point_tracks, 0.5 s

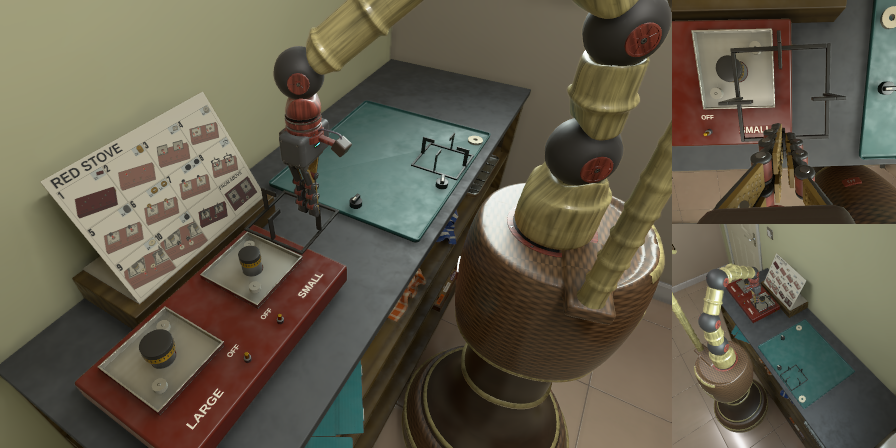R -52 -40 915, 3 73 68, 51 -59 62, 3. Base. Camera 816, -2 -74 -67
0: (305.3, 153.8, 0.834)
1: (306.4, 206.4, 0.908)
2: (312.6, 200.0, 0.923)
base: (0.000, 0.000, 0.000)

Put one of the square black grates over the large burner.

0: (242.7, 190.3, 0.753)
1: (249.1, 244.6, 0.827)
2: (256.0, 238.1, 0.840)
